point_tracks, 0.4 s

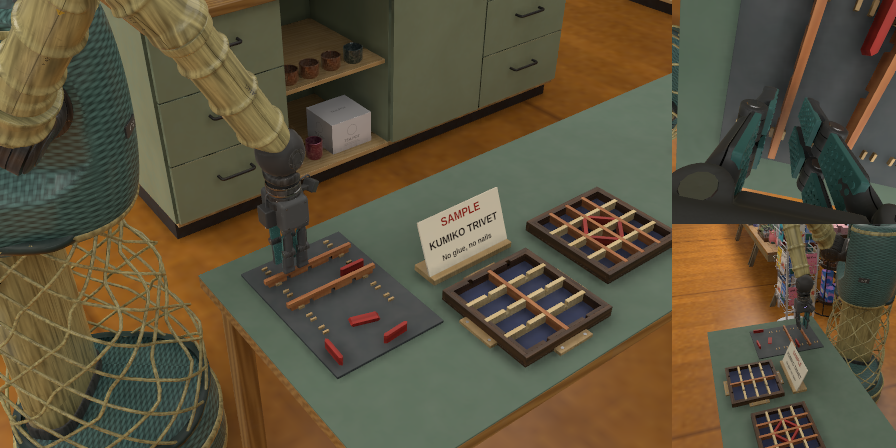R -87 61 1489, 4 81 59, 56 47 -68, 23. Base. Camera 982, -3 -80 -59
0: (284.0, 203.2, 1.418)
1: (283.2, 249.7, 1.504)
2: (295.1, 261.2, 1.474)
base: (0.000, 0.000, 0.000)

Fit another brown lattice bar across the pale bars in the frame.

0: (288.5, 202.3, 1.423)
1: (287.5, 248.7, 1.509)
2: (299.4, 260.1, 1.479)
